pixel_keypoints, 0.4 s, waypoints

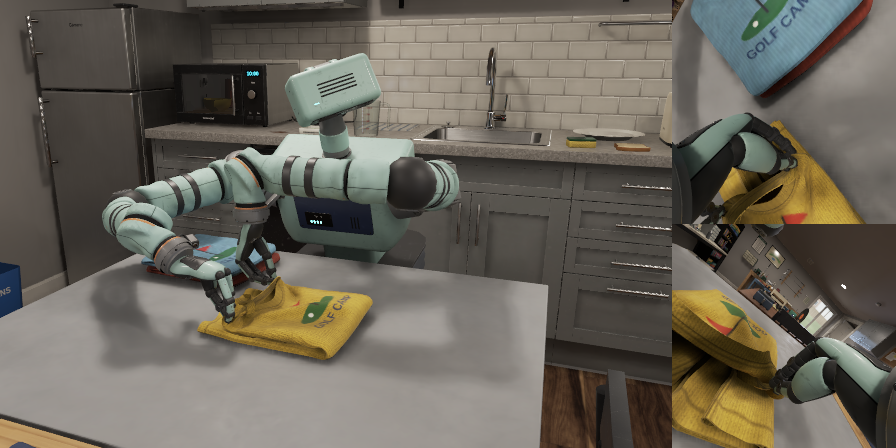R -173 144 929, 38 92 12, 75 -23 -63, 0, tips 9 36 103, 17 36 103, 2 43 107. L -119 103 1068, 61 79 0, 76 -58 -31, 0, tips 13 -37 105, 19 -47 105, 4 -37 103. Base. Camera 1242, 0 -96 -28

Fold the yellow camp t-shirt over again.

R362530500388632501396629501t509532480i497481488m503484490 L395505501438576501431585501t505464477i497523488m500507495 B500500500
